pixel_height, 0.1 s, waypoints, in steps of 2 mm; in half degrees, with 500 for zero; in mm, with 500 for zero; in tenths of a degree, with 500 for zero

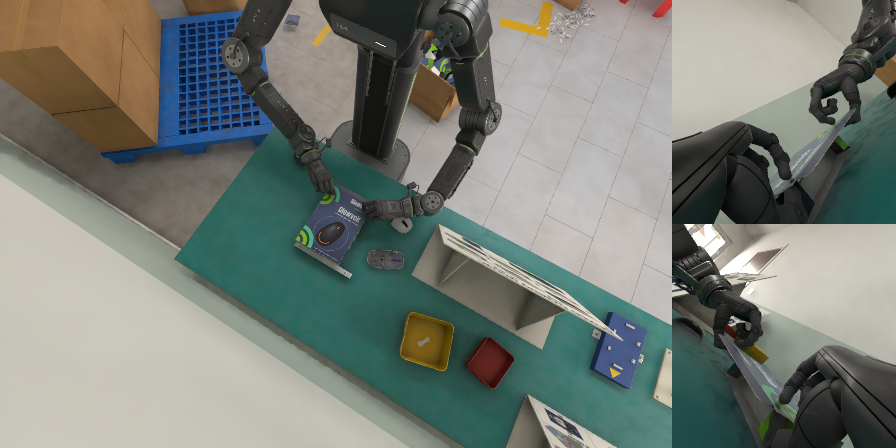R -20 953 400, 29 74 -61, 31 -68 -67, 3, tips 15 25 91, 16 45 90, 6 37 54, -8 34 49, -18 33 44. L 84 952 337, -71 71 -8, 70 71 8, 3, tips 17 -25 91, 19 -43 89, 5 -36 53, -8 -33 49, -18 -33 44. Base. Camera 1776, -1 95 30, 100 1 0

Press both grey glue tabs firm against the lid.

R331194412507510503515t499490500i498513501m500500504r500500502l500500502 L363213411500499500515t498508500i498482502m500500506r500500503l500501503 B500500500
